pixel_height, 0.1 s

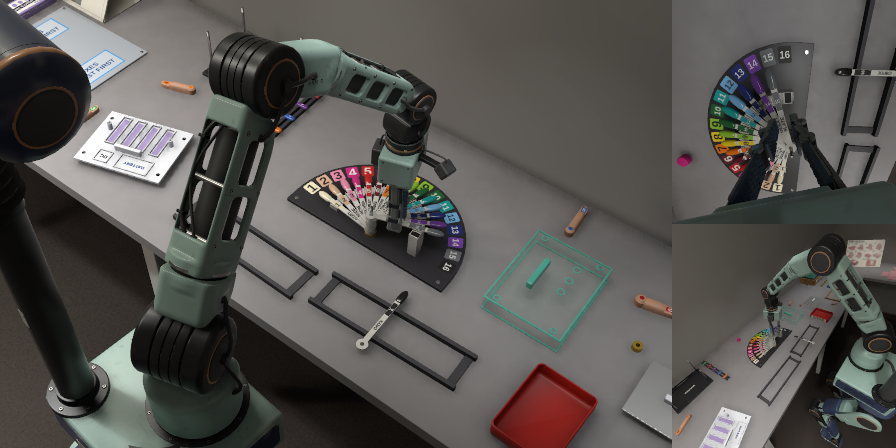R 115 1161 1019, 0 100 0, -34 0 -94, 23. Base. Camera 1238, 0 76 65, 100 0 0

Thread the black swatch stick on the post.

R397213080 B500500500
